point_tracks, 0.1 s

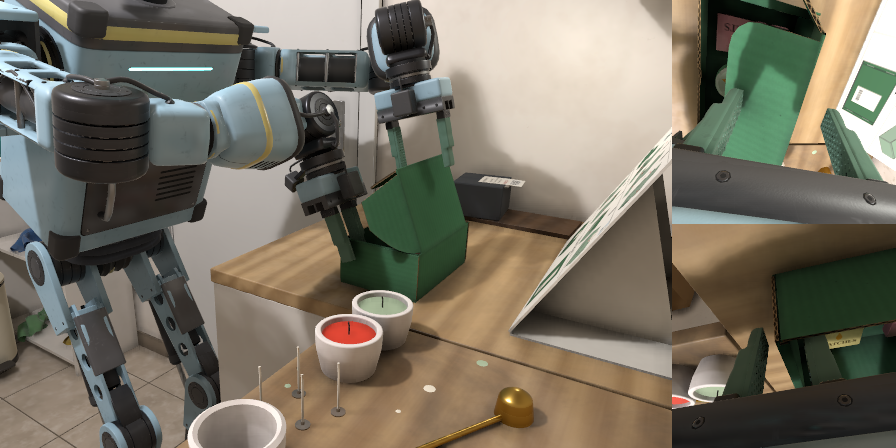R 27 40 796, 33 94 5, 54 -23 81, 30. L 140 -98 825, 20 97 16, 81 -7 -58, 70. Base. Camera 1185, 1 -95 -30
0: (326.7, 174.7, 0.790)
1: (343.9, 253.7, 0.776)
2: (360.9, 244.7, 0.816)
10: (410.1, 84.9, 0.806)
11: (450.1, 157.2, 0.799)
12: (398.5, 165.3, 0.851)
base: (0.000, 0.000, 0.000)

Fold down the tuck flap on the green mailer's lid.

0: (324.7, 158.8, 0.784)
1: (340.8, 238.4, 0.771)
2: (358.1, 230.2, 0.812)
10: (409.0, 56.4, 0.799)
11: (444.5, 130.8, 0.796)
12: (397.1, 138.2, 0.843)
